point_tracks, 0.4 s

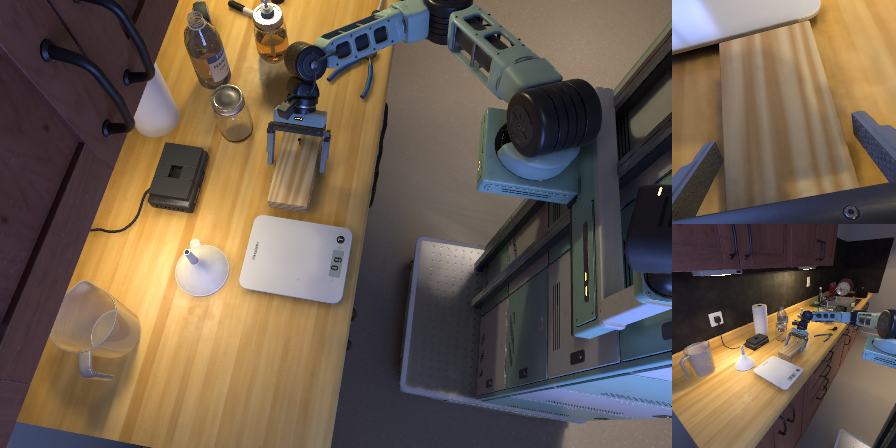R -90 -140 1134, -12 90 42, -99 -16 6, 110. Camera 1025, 0 -38 -93
0: (300.2, 109.2, 1.084)
1: (323.6, 165.9, 1.130)
2: (267.8, 157.4, 1.138)

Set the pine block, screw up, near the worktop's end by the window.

0: (300.6, 110.5, 1.086)
1: (315.0, 165.7, 1.133)
2: (276.4, 159.7, 1.138)
